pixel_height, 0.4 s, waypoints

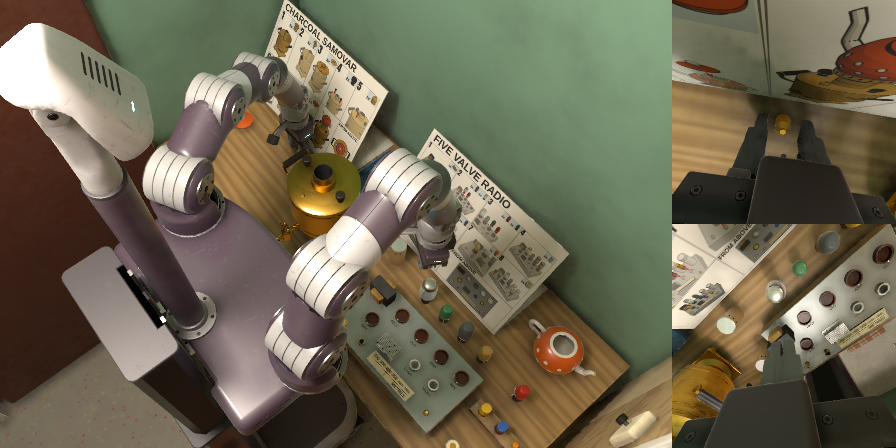R 170 1224 553, -1 100 0, 15 0 -99, 1. L -126 1457 1013, 0 100 1, 62 0 -78, 34. Base. Camera 1483, -1 88 47, 100 2 0

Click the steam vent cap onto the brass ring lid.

R424261259500500500504 L299148016500500500500 B500499500
